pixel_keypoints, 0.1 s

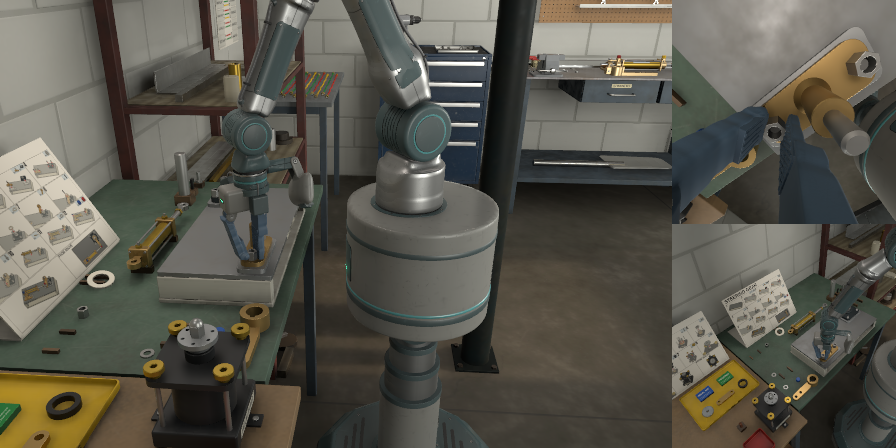R -162 56 1133, 1 91 42, 86 -22 46, 18. Base. Camera 1441, 0 -91 -41

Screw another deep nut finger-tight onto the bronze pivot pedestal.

R416459497416541505426542490 B500500500
